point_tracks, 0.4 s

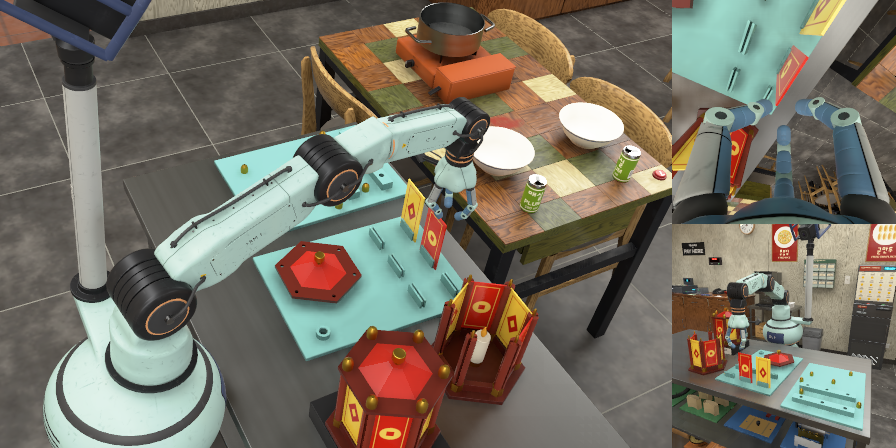R 255 -32 1753, -3 71 70, 90 -29 33, 31, tips 0 -24 147, 20 12 147, -21 12 147. Base. Camera 2186, 8 -72 -69
0: (455.5, 168.4, 1.668)
1: (438.2, 212.0, 1.744)
2: (457.6, 205.6, 1.761)
3: (0.000, -0.024, 0.147)
4: (0.020, 0.012, 0.147)
5: (-0.021, 0.012, 0.147)
base: (0.000, 0.000, 0.000)

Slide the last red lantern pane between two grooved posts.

0: (455.7, 168.7, 1.668)
1: (438.3, 212.3, 1.744)
2: (457.7, 205.9, 1.761)
4: (0.021, 0.012, 0.147)
5: (-0.021, 0.012, 0.146)
base: (-0.002, 0.033, -0.008)
